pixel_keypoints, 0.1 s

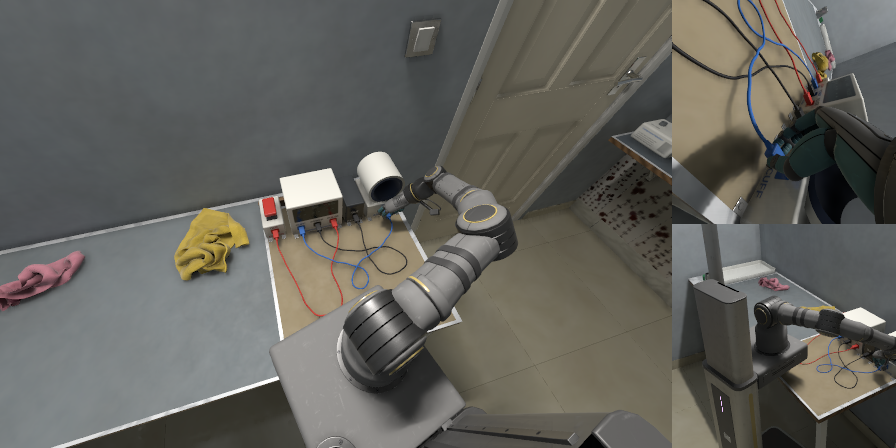R 180 -34 929, -9 31 95, -96 22 -16, 11, tips 13 27 104, 18 50 105, 5 51 105. Base. Head -30 54. Camera 777, 0 -59 -81

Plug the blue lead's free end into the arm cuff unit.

R560460509553480507547481509t505543471i497469481m500482490 B500500500 E501500
